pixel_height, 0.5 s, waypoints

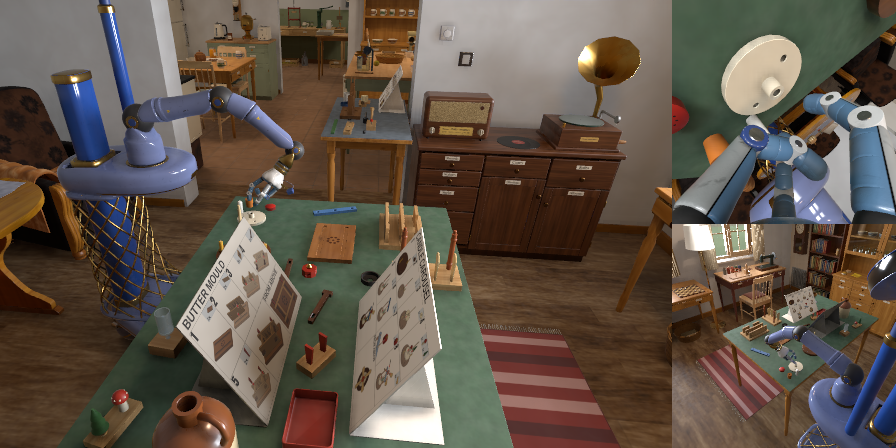R -302 733 1466, -59 71 -38, -60 -70 -39, 42, tips 0 28 99, 26 15 146, -26 15 146. Base. Camera 801, 1 49 87, 100 -1 0

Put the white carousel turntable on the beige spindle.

R253213022500500500501t500500501i500500500m500500500
